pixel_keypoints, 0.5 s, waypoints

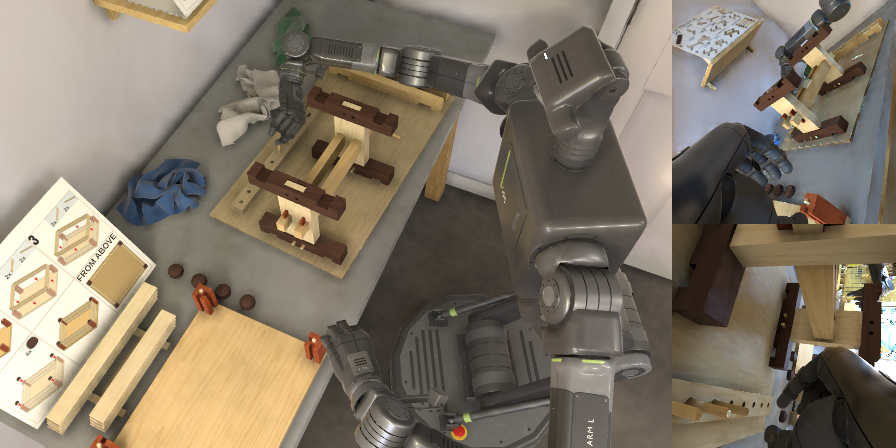R -151 -221 1498, -61 70 37, 52 70 -49, 9, tips 15 29 125, 15 64 125, 6 44 74, -10 40 66, -21 39 59. L 24 233 1084, -21 19 96, 20 97 -15, 41, tips 15 -19 125, 21 -74 126, 5 -75 126, -13 -75 121, -27 -77 110. Base. Camera 1223, -3 -55 -83

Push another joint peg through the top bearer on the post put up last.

R469312512439361512444372512t500500500i499501500m500500499r500500500l501500501 L529691500515712500509667500t500500500i500499500m500500500l500501500 B500500500
